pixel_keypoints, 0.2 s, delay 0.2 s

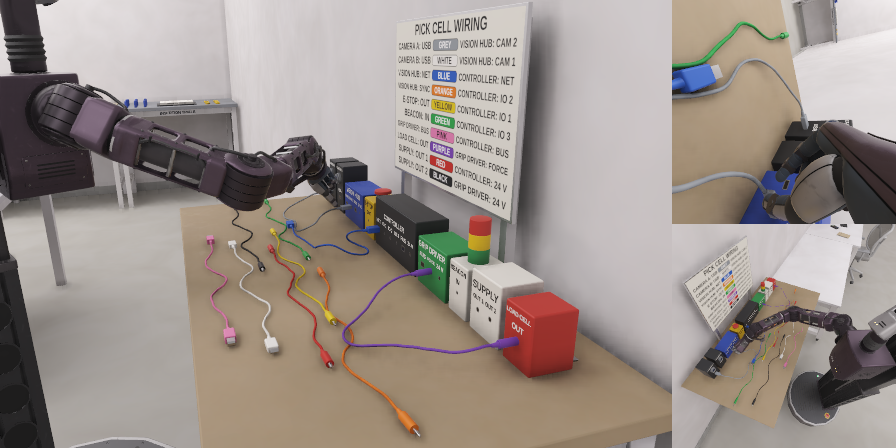R -9 -56 1375, 58 71 40, -28 -28 92, 6, tips 13 26 104, 13 53 105, 5 37 62, -8 34 55, -18 33 50. Base. Camera 417, -2 -95 -30

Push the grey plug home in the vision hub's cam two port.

R470419505501475502497470507t500497501i500503501m500500500r500500501l500500500 B500500500
